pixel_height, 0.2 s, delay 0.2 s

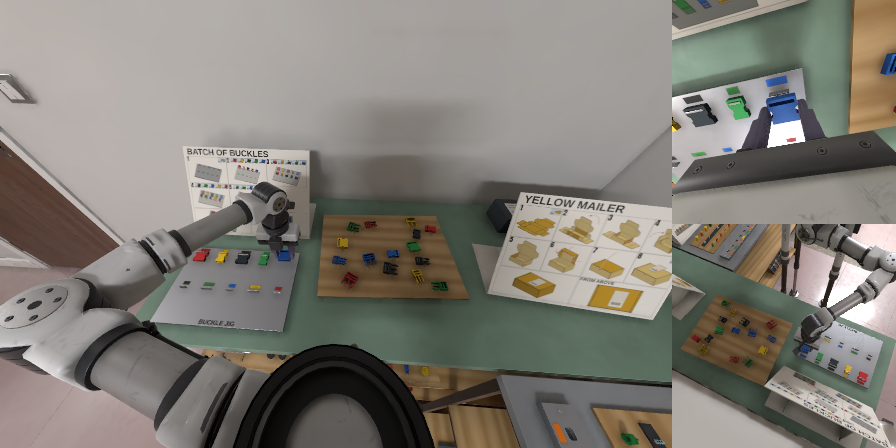R -159 567 407, 0 100 0, 100 0 -5, 37. Base. Camera 625, 0 73 69, 100 0 0

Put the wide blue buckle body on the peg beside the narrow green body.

R282254057499502500463 B500500500
